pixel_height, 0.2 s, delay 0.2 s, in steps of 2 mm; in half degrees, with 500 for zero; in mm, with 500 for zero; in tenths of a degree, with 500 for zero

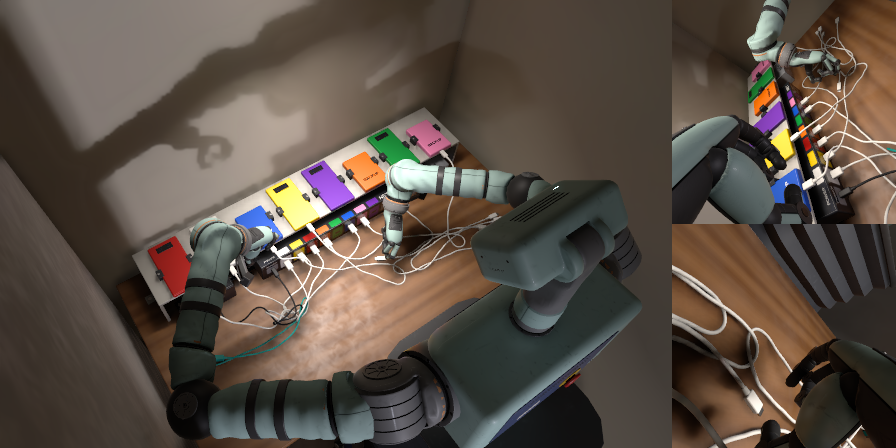R 156 1230 723, -29 96 -1, 4 0 -100, 23, tips 13 15 91, 14 64 91, 5 37 62. L -134 1031 585, -6 100 6, -66 0 -76, 9, tips 15 -24 90, 14 -55 92, 5 -36 62. Base. Camera 2074, 2 84 54, 100 -2 0

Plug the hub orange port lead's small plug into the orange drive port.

R383251415499499501491t501509500i500495500m500500501 L261253521500500500499t500500500i500500500m500500500 B500500500
